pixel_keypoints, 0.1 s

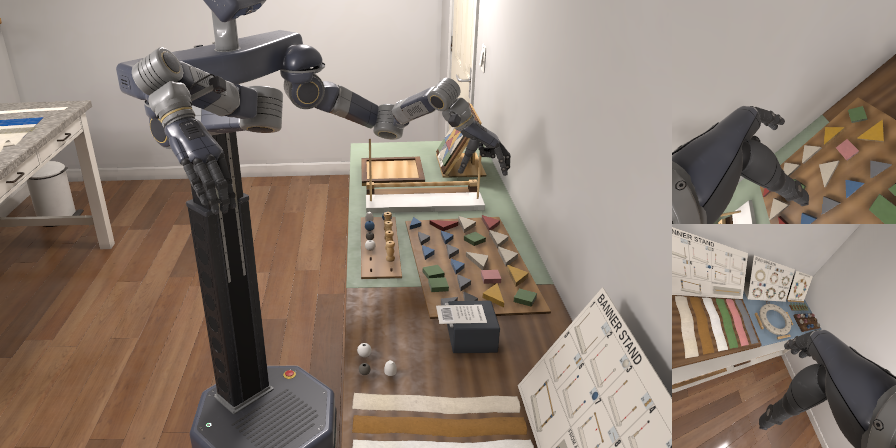R -222 -54 1160, 6 90 44, 62 31 -72, 96, tips 15 -12 123, 21 106 124, 4 106 125, -13 107 122, -28 104 102. L 404 -149 1767, 4 89 46, -99 -3 15, 96, tips 15 12 123, 23 -106 124, 6 -106 125, -10 -40 66, -21 -39 60. Base. Camera 1009, -4 -89 -46

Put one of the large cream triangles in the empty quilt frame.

R366358501361440501392466501t500500500 L647355501624416501666418501t500500500m500500500r500500501l500500500 B500500500
